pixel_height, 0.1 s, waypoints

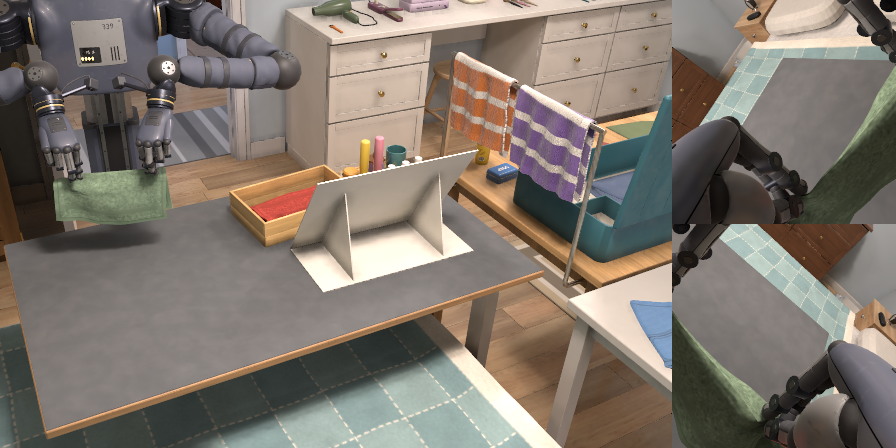R -561 771 1404, 1 100 -1, 50 -1 -86, 0, tips 15 38 125, 25 49 125, 6 51 126, -10 43 56, -22 42 51. L -395 769 1439, 1 100 -1, 10 1 99, 0, tips 16 -37 125, 26 -48 125, 6 -49 125, -10 -43 56, -22 -42 51. Base. Camera 1004, 2 53 85, 100 -3 0

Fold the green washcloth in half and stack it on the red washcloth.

R076168235500502501500t504535483i494484492m499484490r500499500l501499501 L154163236501502500500t503468485i492515493m498513492r500500500l500500500 B500500500
